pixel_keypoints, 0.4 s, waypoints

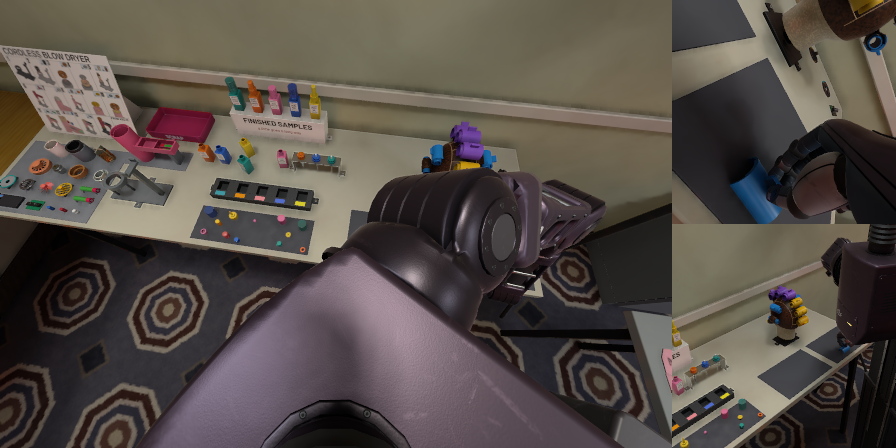R 457 139 764, 34 42 84, 13 -91 40, 1, tips 13 34 104, 19 48 105, 6 47 105, -8 34 53, -18 33 48. Base. Head -51 66. Camera 1552, 0 -41 -91

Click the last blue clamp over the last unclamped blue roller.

R642529489641554482640549479t503519492i498490496m499490495r500500498l500500497 B501500500 E501499
